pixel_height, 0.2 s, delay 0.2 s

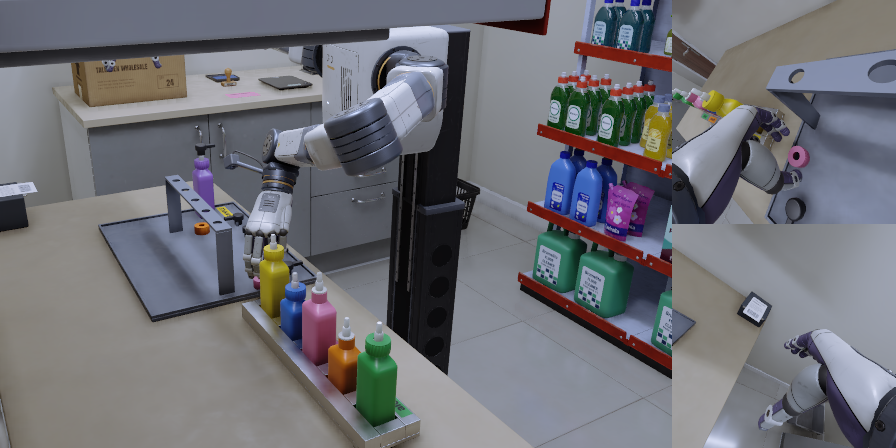R -498 315 1735, 0 100 0, -90 0 -43, 96, tips 15 -12 123, 21 106 124, 4 106 125, -13 107 122, -28 104 102. L -132 583 1176, -1 100 0, 22 0 98, 52, tips 16 -13 124, 24 -81 126, 6 -80 126, -10 -41 65, -22 -39 59. Base. Camera 640, 1 39 92, 100 -1 0

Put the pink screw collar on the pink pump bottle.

R133064325t500500500 L262268045500500500478t499488500i500512500m500512500r500500500l500500500 B500500500
